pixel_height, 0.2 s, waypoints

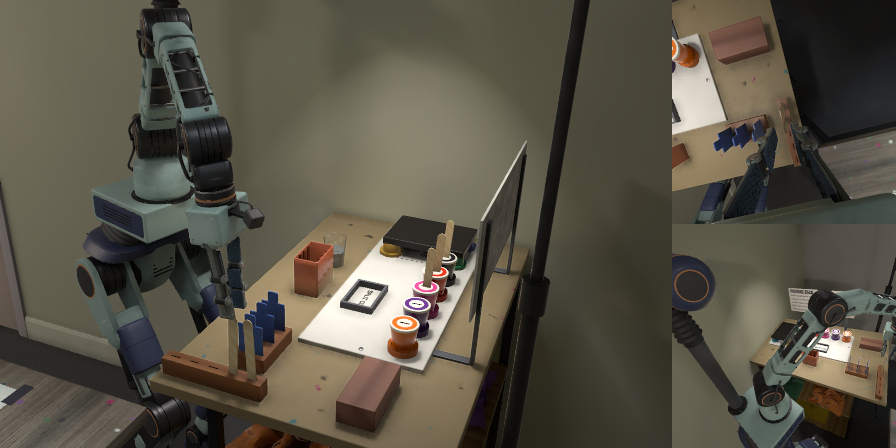R -162 592 985, 10 99 -3, -39 1 -92, 26. Base. Camera 775, 1 41 91, 100 -2 0

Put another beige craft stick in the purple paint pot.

R231320144499500501500 B500500500
